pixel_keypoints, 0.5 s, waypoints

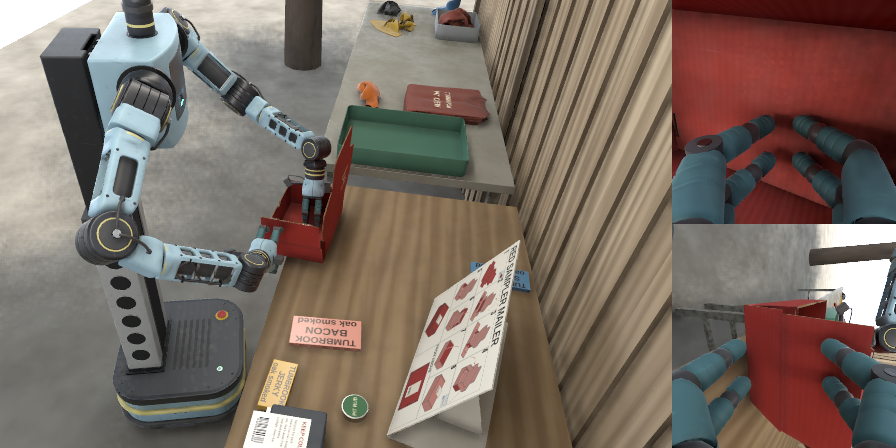R -168 55 1347, 11 -23 97, 12 -96 -25, 61, tips 19 -39 131, 19 39 131, -19 43 130, -19 -39 131. L -73 -13 1565, -7 93 35, 6 -35 93, 14, tips 19 15 131, 19 -15 131, -19 -15 131, -19 15 131. Base. Camera 1770, 6 -78 -62

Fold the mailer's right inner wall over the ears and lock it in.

R439497556445528541451489564t500502500i500496500m500496501r500503500 L477439504476491507475499500t500512502i500500500m500500500r500504501 B500500500
